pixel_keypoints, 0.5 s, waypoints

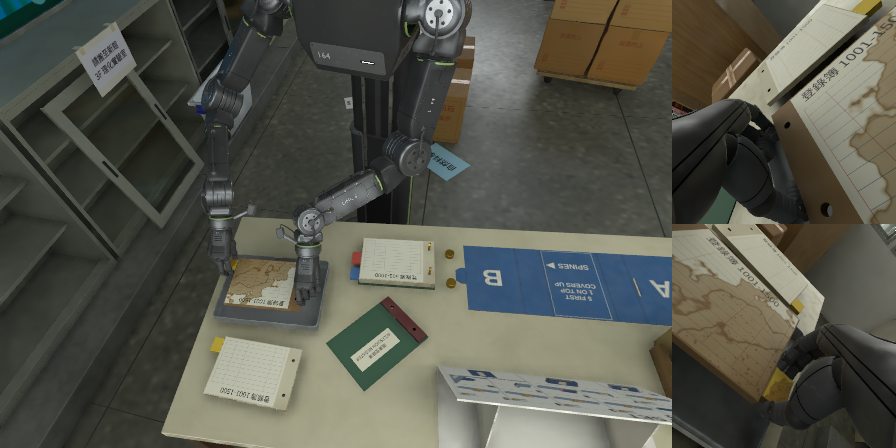R -282 111 1087, 9 65 76, -13 76 -63, 31, tips 12 17 104, 18 60 105, 4 60 105, -9 36 47, -18 35 43. L -76 177 1025, 9 66 75, 13 -75 64, 29, tips 13 -11 91, 13 -68 92, 5 -36 62, -8 -33 56, -18 -33 50. Base. Camera 1720, -8 -64 -76

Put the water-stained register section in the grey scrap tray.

R384520501399553496396569504t508524493i500489497m501491497r500500500l500500500 L461562502470588505467616500t507502499i500500500m500500500r500500500l500500500 B500500500
